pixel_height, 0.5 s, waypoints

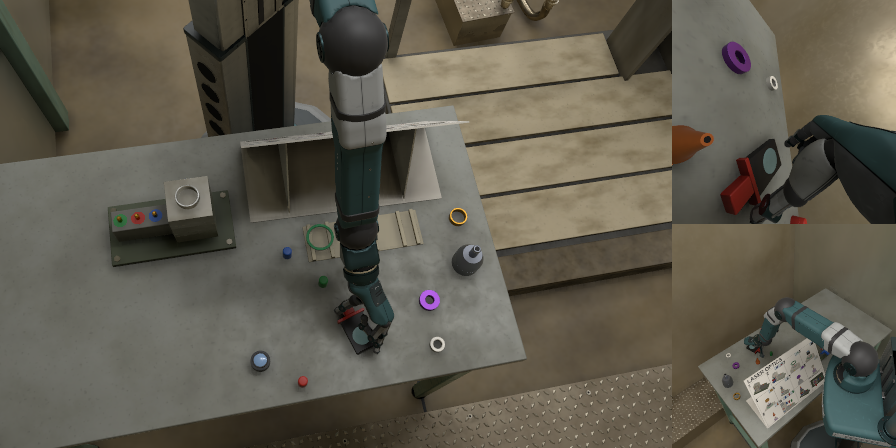R 143 1262 267, -32 89 -34, 70 -2 -71, 64, tips 15 -8 124, 15 98 126, 6 44 74. Base. Camera 1296, 7 93 36, 100 -8 0

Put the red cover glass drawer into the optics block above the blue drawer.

R354323046523572441501t500499500i500503499m500500499 B500500500
